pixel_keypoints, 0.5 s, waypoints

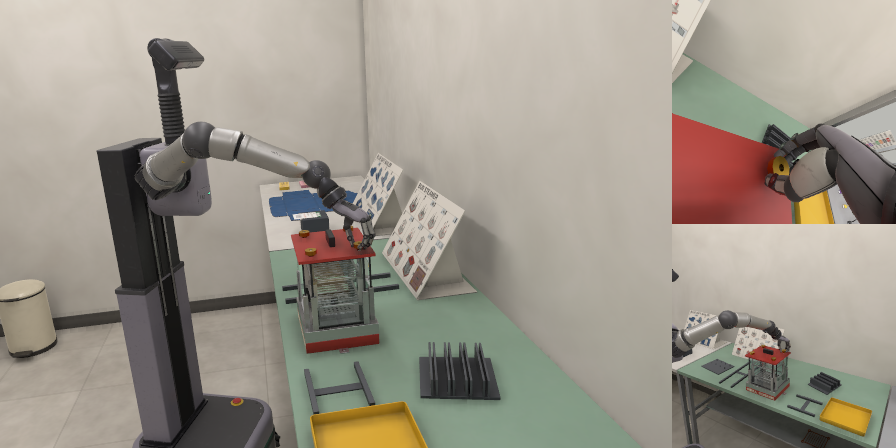R 59 48 1386, 8 96 27, 91 5 -41, 19, tips 11 23 104, 17 54 105, 3 56 105, -10 49 102. Base. Camera 1503, -6 -95 -29

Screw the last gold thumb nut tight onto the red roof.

R517460492516529491526531495t502501500i500499500m500499499r500501500 B500500500
